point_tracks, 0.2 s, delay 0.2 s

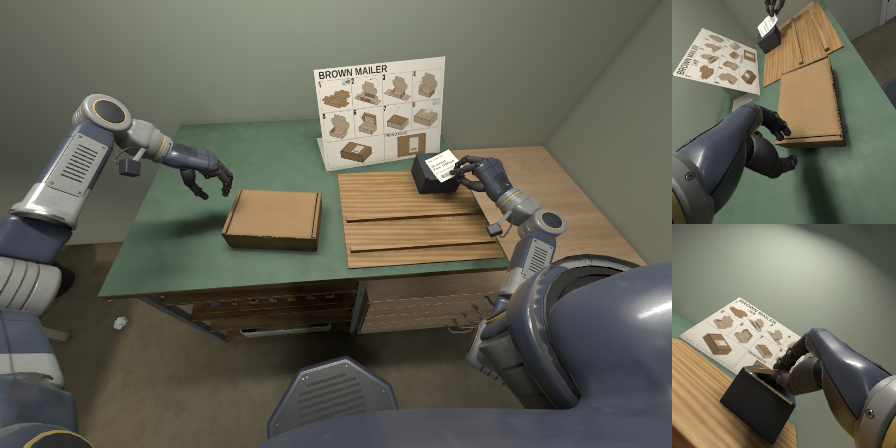R 332 -143 689, -42 -29 86, -26 -87 -42, 0, tips 15 38 124, 23 48 125, 6 53 124, -9 41 61, -21 40 55. L -305 -79 625, -1 61 79, -92 29 -24, 32, tips 15 -24 125, 24 -70 125, 6 -70 126, -10 -40 66, -21 -39 59. Base. Head -14 54. Camera 1419, 0 -58 -81
0: (498.0, 176.6, 0.585)
1: (455.4, 174.6, 0.693)
2: (454.9, 167.7, 0.684)
3: (0.015, 0.038, 0.124)
4: (0.023, 0.048, 0.125)
5: (0.006, 0.053, 0.124)
6: (-0.009, 0.041, 0.061)
7: (-0.021, 0.040, 0.055)
10: (192.2, 151.1, 0.530)
11: (202.5, 194.1, 0.618)
12: (224.0, 188.7, 0.631)
13: (0.015, -0.024, 0.125)
14: (0.024, -0.070, 0.125)
15: (0.006, -0.070, 0.126)
16: (-0.010, -0.040, 0.066)
17: (-0.021, -0.039, 0.059)
base: (0.000, 0.000, 0.000)
head: (-0.251, 0.950)

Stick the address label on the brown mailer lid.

0: (518.7, 158.9, 0.529)
1: (468.8, 159.6, 0.636)
2: (468.5, 151.9, 0.628)
3: (0.015, 0.041, 0.123)
4: (0.023, 0.049, 0.125)
6: (-0.010, 0.041, 0.061)
7: (-0.021, 0.041, 0.055)
10: (192.0, 151.1, 0.529)
11: (202.4, 194.2, 0.618)
12: (223.9, 188.7, 0.630)
13: (0.015, -0.023, 0.124)
head: (-0.248, 0.949)
